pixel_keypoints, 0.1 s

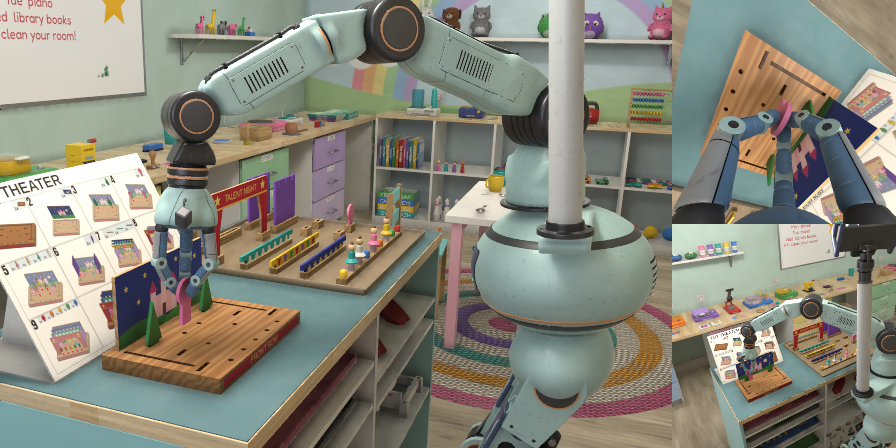R -228 93 1034, -7 99 13, -93 -11 34, 2, tips 0 -13 147, 6 3 145, -6 3 146. Base. Camera 476, 2 -97 -25

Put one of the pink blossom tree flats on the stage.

R347495495348615495338613494t500513493i494489494m506491495 B500500500
